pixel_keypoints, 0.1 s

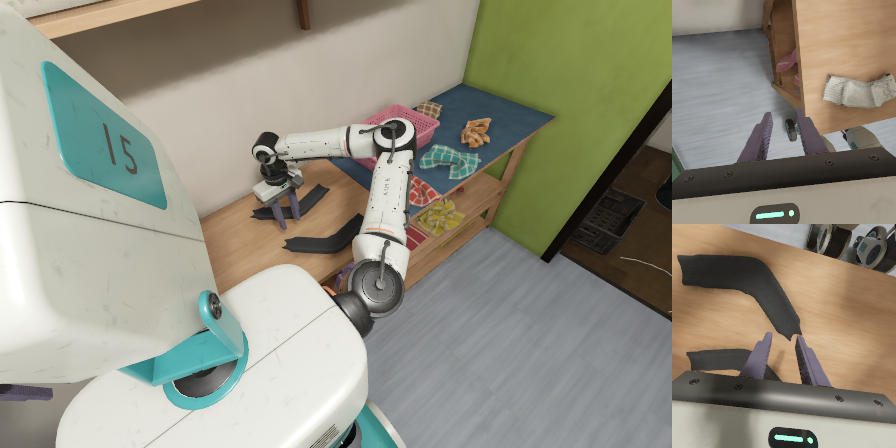R -140 -10 910, 9 66 75, -74 55 -40, 40. L -624 360 670, 26 54 80, 75 -63 18, 40. Base. Camera 773, -9 -66 -75

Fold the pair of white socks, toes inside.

R444450500 L174716522246714517222742520
